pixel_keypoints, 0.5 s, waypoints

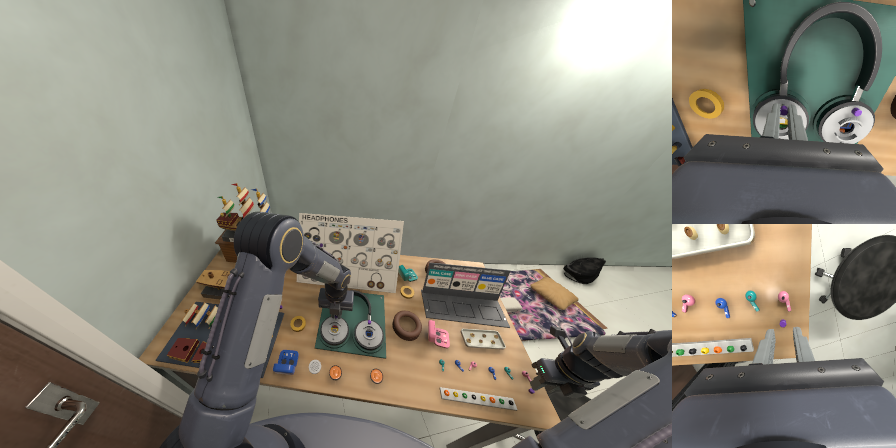R 581 457 632, 0 78 63, 99 8 -10, 26. L 2 320 792, 1 78 63, 99 7 -10, 11. Base. Camera 808, 0 -78 -63

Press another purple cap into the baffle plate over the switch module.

R730717503694738503711741503 L499604500502634501496633499 B500500500
